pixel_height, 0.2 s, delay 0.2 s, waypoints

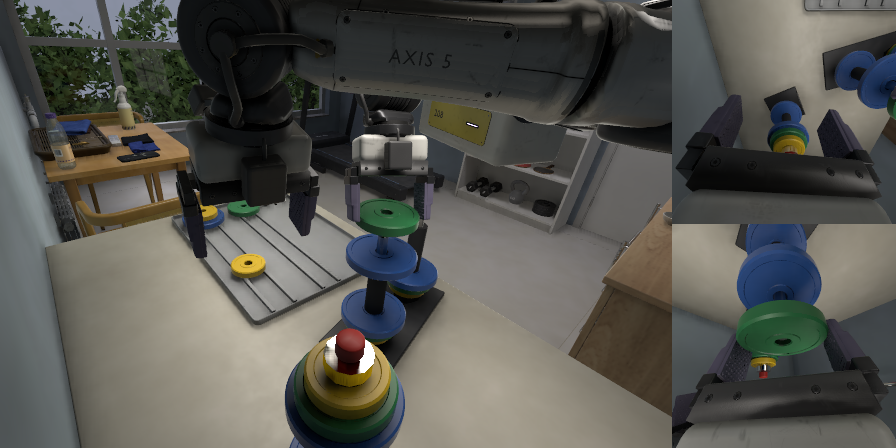R 87 212 435, 6 93 -37, 99 0 16, 91. L -76 171 301, -8 99 15, 88 0 48, 94. Base. Camera 479, 3 48 88, 100 -6 0

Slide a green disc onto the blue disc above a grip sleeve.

R384234227499501501490 L251225308 B500500500
